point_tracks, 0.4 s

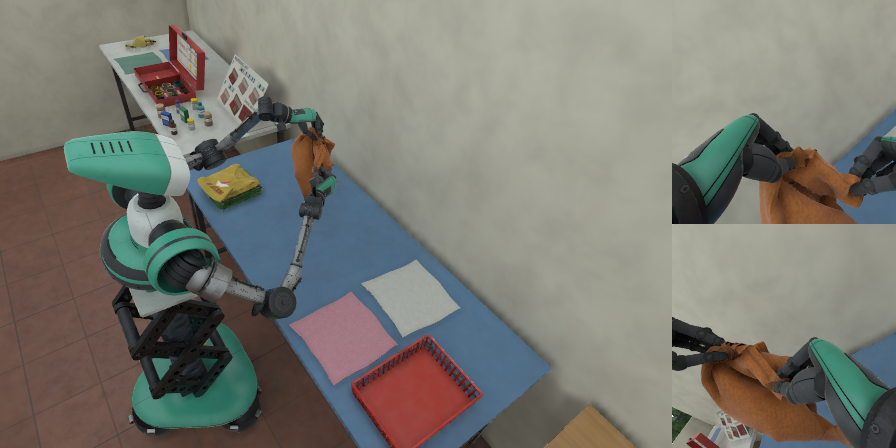R -64 -202 1603, -39 -64 66, 92 -23 32, 0, tips 15 38 125, 22 50 126, 5 48 126, -12 47 121, -27 49 110. L -67 -323 1570, 38 54 75, -86 50 8, 2, tips 16 -36 125, 22 -53 127, 3 -52 127, -12 -48 122, -28 -49 109. Base. Camera 1395, 7 -71 -70
0: (330.1, 187.6, 1.523)
1: (315.4, 169.1, 1.599)
2: (320.4, 168.1, 1.606)
3: (0.015, 0.038, 0.125)
4: (0.022, 0.050, 0.126)
5: (0.005, 0.048, 0.126)
6: (-0.012, 0.047, 0.121)
7: (-0.027, 0.049, 0.110)
10: (302.3, 110.3, 1.480)
11: (313.9, 136.1, 1.571)
12: (319.2, 132.9, 1.569)
13: (0.016, -0.036, 0.125)
14: (0.022, -0.053, 0.127)
15: (0.003, -0.052, 0.127)
16: (-0.012, -0.048, 0.122)
17: (-0.028, -0.049, 0.109)
base: (0.000, 0.000, 0.000)

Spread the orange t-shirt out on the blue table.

0: (333.6, 179.2, 1.488)
1: (317.8, 163.3, 1.570)
2: (322.8, 162.2, 1.576)
3: (0.021, 0.080, 0.102)
4: (0.018, 0.026, 0.114)
5: (0.005, 0.035, 0.118)
6: (-0.012, 0.047, 0.122)
7: (-0.027, 0.050, 0.109)
10: (302.6, 109.4, 1.484)
11: (312.8, 135.7, 1.576)
12: (317.6, 133.1, 1.575)
13: (0.021, -0.078, 0.102)
14: (0.018, -0.027, 0.114)
15: (0.005, -0.039, 0.119)
16: (-0.012, -0.047, 0.121)
17: (-0.028, -0.050, 0.109)
